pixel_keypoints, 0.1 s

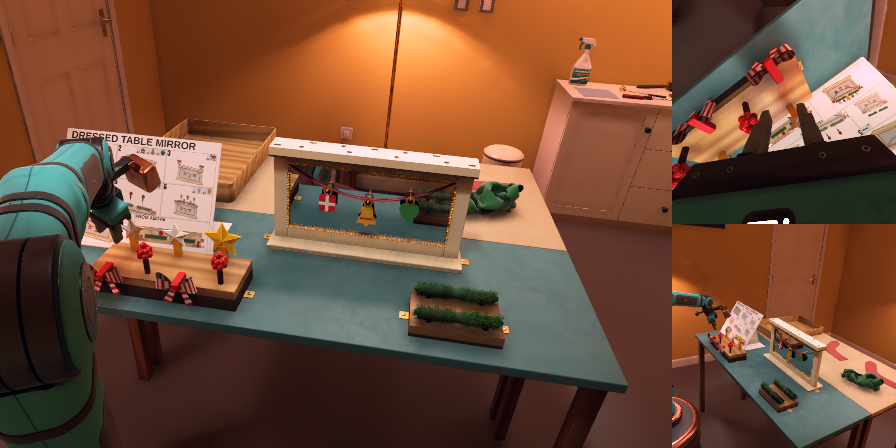R -487 17 1069, -17 57 80, -85 -50 18, 36. Base. Camera 739, 5 -87 -50

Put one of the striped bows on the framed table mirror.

R253469513281527512259514511 B500500500
